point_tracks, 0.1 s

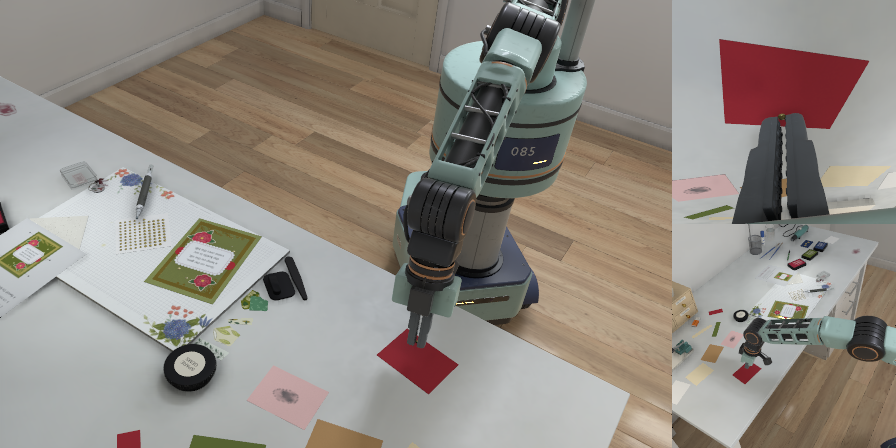R 119 190 956, -11 91 41, 93 24 -29, 4. Camera 779, 4 -76 -65
0: (427.2, 280.0, 0.907)
1: (406.5, 347.1, 0.959)
2: (421.7, 351.8, 0.952)

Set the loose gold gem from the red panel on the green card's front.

0: (430.0, 277.1, 0.903)
1: (406.0, 343.6, 0.956)
2: (421.1, 348.6, 0.950)
